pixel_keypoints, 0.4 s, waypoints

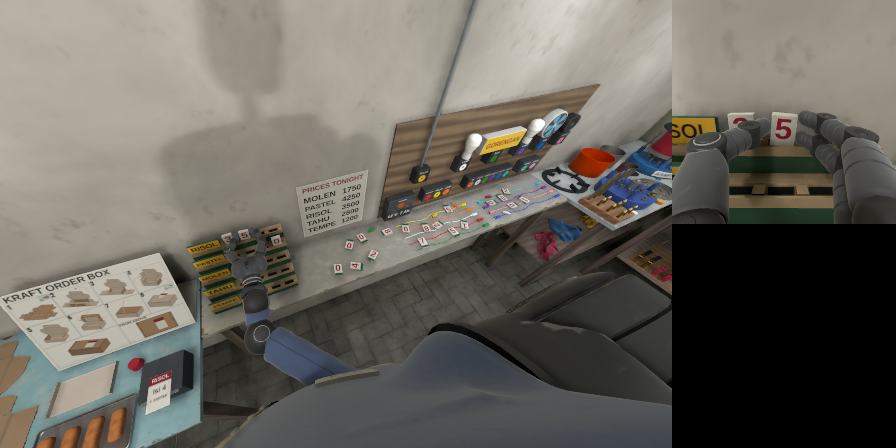R -336 46 825, -36 -74 57, 93 -25 27, 33, tips 0 -28 176, 15 28 178, -15 26 178. Base. Head -21 49. Camera 885, 0 -66 -75

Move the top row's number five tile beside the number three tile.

R413559493399522493417515497t500499499i500502500m500503500 B500500500
